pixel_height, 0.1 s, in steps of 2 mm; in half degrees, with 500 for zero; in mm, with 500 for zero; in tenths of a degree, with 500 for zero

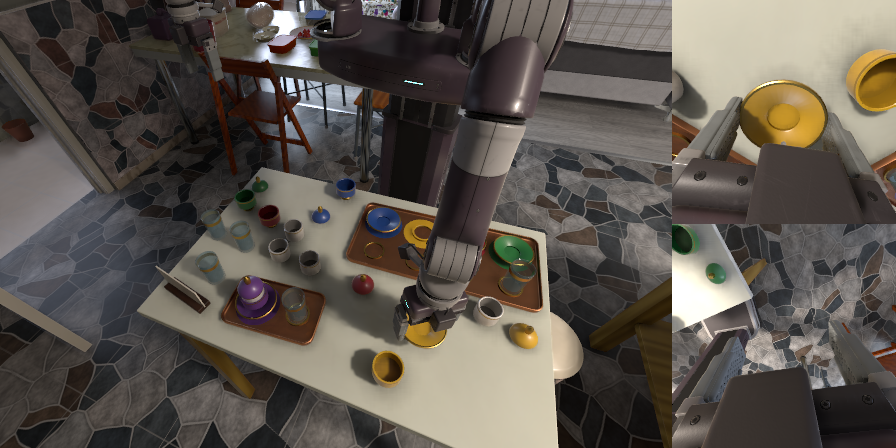R -366 334 867, 0 100 0, -83 0 56, 94. L 146 578 255, 0 100 0, -97 0 -23, 88. Base. Camera 1433, -3 74 67, 100 4 0

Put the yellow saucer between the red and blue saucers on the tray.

R204070549500500500500 L425301445501497499490 B500500500
